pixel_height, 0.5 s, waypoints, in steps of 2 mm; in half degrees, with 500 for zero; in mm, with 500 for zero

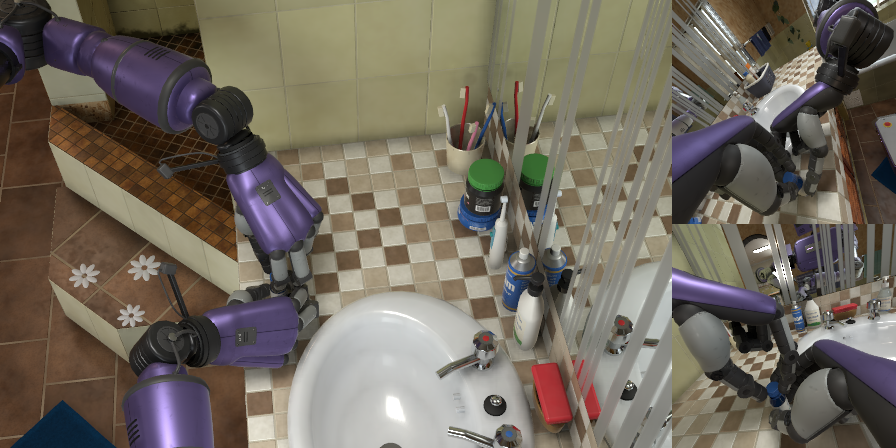R -171 1567 1056, 10 63 77, 99 -1 -11, 27, tips 26 55 217, 41 107 219, 12 108 219, -18 75 98, -39 73 89. L -171 1511 1067, 1 100 1, -61 0 79, 16, tips 27 -61 217, 42 -105 220, 10 -101 218, -18 -73 98, -39 -73 89. Camera 2458, -3 79 62, 100 4 0

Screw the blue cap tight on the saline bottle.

R278291445499499500485t500525492i498490497m499487494r500500500l501499500 L275271473500581502485t501484495i498509497m500504498r500497499l500499500
